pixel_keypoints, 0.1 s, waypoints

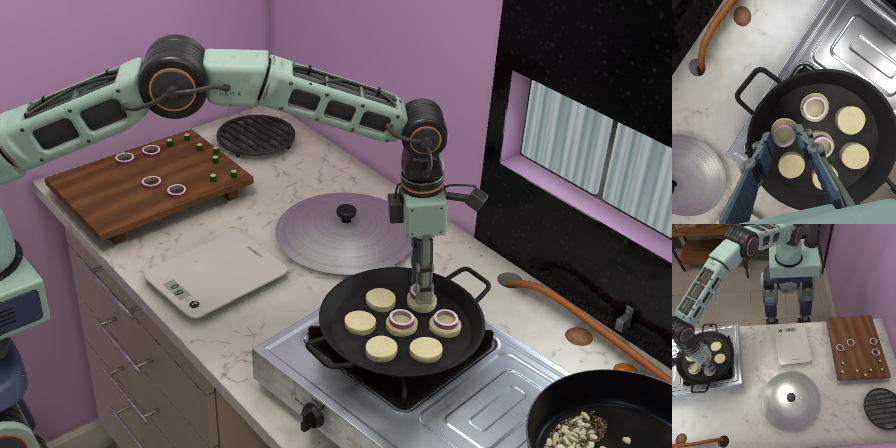R 137 92 1516, 5 81 58, 6 58 -81, 38. Base. Camera 1101, 2 -82 -57

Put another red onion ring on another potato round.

R585496502582573501587604503 B500500500
